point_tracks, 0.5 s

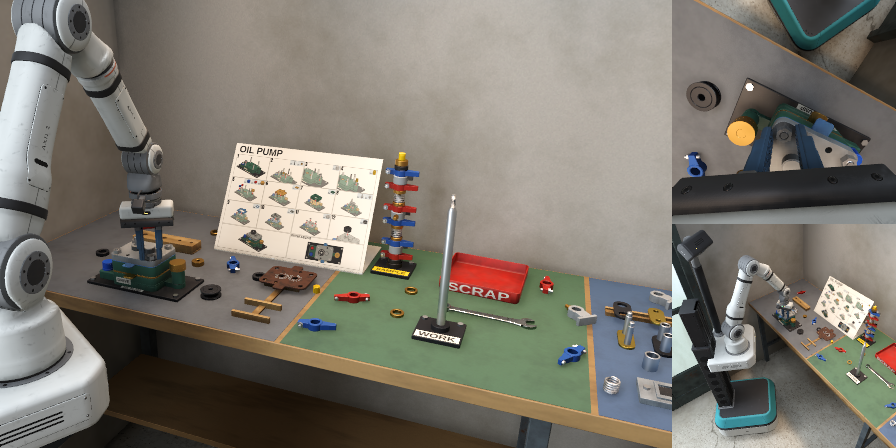R -420 67 1381, -3 93 35, -98 5 -20, 26. Base. Camera 1459, 3 -94 -35
0: (145.5, 202.6, 1.338)
1: (160.3, 252.1, 1.385)
2: (139.3, 253.3, 1.376)
base: (0.000, 0.000, 0.000)

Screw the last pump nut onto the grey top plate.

0: (145.8, 202.7, 1.339)
1: (154.4, 248.9, 1.402)
2: (145.2, 256.8, 1.360)
